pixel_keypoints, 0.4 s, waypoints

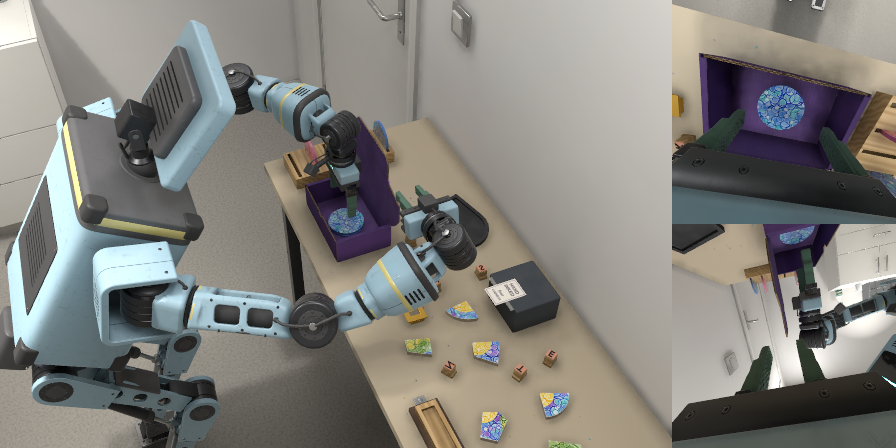R 158 -63 1724, -35 -52 78, -93 31 -21, 35. L 17 -65 1963, 4 70 71, -35 -65 67, 104. Base. Camera 1455, -4 -70 -72

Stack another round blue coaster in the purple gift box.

R597498500 L485359518484391518501436518 B500500500
